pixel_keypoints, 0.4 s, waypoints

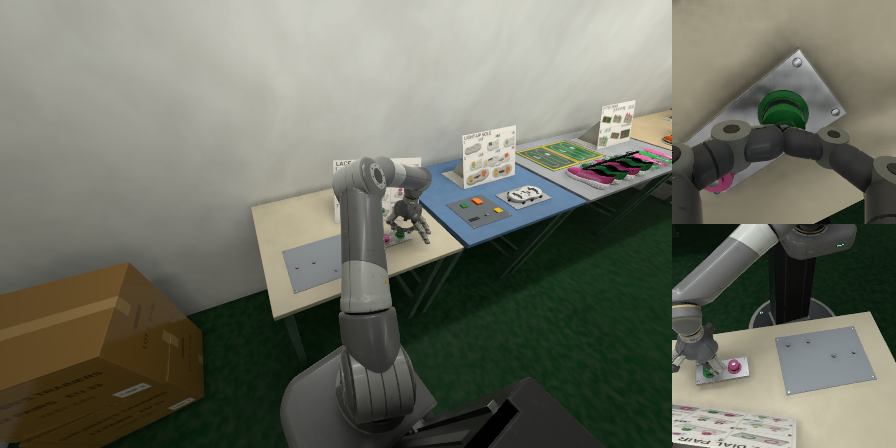R 297 32 1020, 0 71 70, 94 24 -24, 0, tips 0 -11 156, 30 116 164, 0 7 158, -30 115 165. Camera 777, 0 -72 -70

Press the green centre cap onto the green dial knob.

R570477492562506492567508492t500504499i500487508m500493498r500489508
